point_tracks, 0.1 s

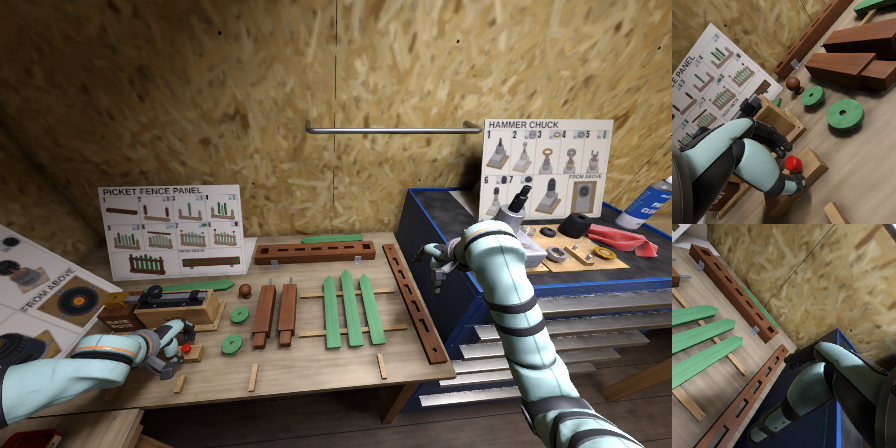R 220 122 546, -2 79 61, -16 -60 78, 81, tips 13 -10 103, 18 89 104, 3 90 105. L -357 291 528, -2 79 61, 7 61 -79, 33, tips 13 -16 104, 20 -61 105, 5 -62 105. Base. Camera 613, 2 -79 -61
0: (440.4, 235.7, 0.473)
1: (435.8, 290.3, 0.507)
2: (416.0, 258.0, 0.585)
3: (0.013, -0.010, 0.103)
4: (0.018, 0.089, 0.104)
5: (0.003, 0.090, 0.105)
10: (160.5, 319.5, 0.454)
11: (178.3, 358.5, 0.507)
12: (188.5, 335.0, 0.549)
13: (0.013, -0.016, 0.104)
14: (0.020, -0.061, 0.105)
15: (0.005, -0.062, 0.105)
base: (0.000, 0.000, 0.000)

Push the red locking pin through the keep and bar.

0: (440.5, 235.7, 0.473)
1: (435.8, 290.3, 0.507)
2: (416.0, 258.0, 0.585)
10: (160.7, 320.1, 0.456)
11: (179.2, 357.0, 0.511)
12: (187.9, 337.1, 0.547)
13: (0.012, -0.019, 0.104)
14: (0.020, -0.056, 0.105)
15: (0.005, -0.057, 0.105)
